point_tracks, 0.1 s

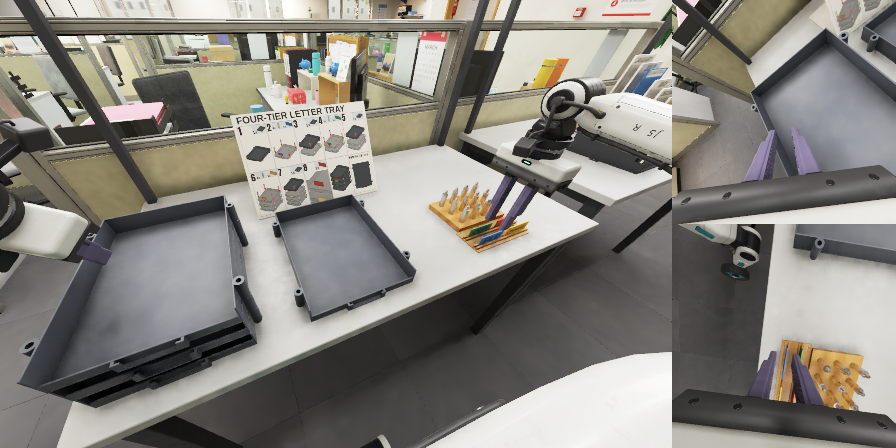R 388 -10 548, -1 76 65, -39 -60 70, 28. L -393 47 362, -34 33 88, 93 26 26, 28. Base. Head -21 41. Camera 458, 0 -75 -66
0: (525.0, 173.6, 0.470)
1: (506.6, 224.9, 0.532)
2: (488.9, 213.0, 0.565)
10: (19.0, 229.9, 0.256)
11: (103.7, 256.0, 0.368)
12: (67.1, 249.2, 0.356)
base: (0.000, 0.000, 0.000)
head: (-0.368, 0.716)

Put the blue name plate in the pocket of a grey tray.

0: (525.4, 176.9, 0.487)
1: (507.5, 226.1, 0.549)
2: (490.3, 214.5, 0.582)
10: (-6.1, 238.4, 0.259)
11: (92.0, 254.8, 0.376)
12: (53.6, 255.5, 0.362)
head: (-0.370, 0.717)
